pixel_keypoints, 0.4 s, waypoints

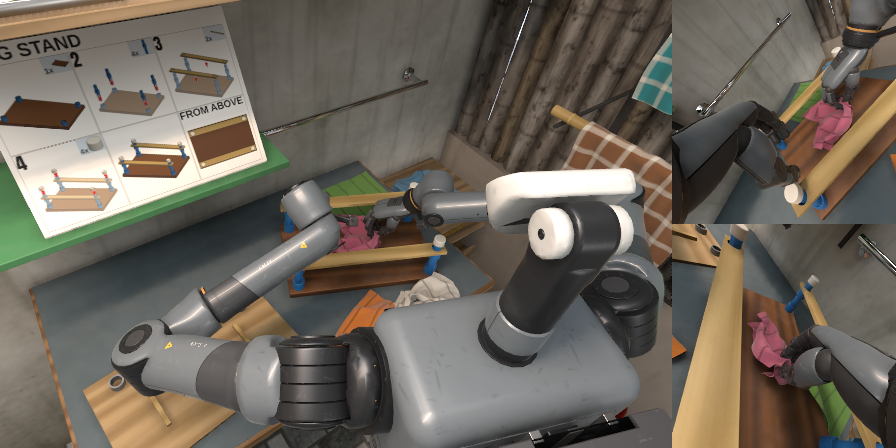R 122 31 1184, -7 70 71, -93 -31 22, 0, tips 17 55 120, 25 67 124, 6 69 123, -14 66 121. L -41 7 1009, -6 63 77, -7 77 -64, 45, tips 17 -16 123, 26 -77 125, 6 -78 124, -15 -78 121. Base. Camera 1730, 7 -70 -71

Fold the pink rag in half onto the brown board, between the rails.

R552459490549512491542508491t504517490i499487496m500494498r500500500 L483449500480518502482489498t500500500i500499500m500499500r500500500 B500500500
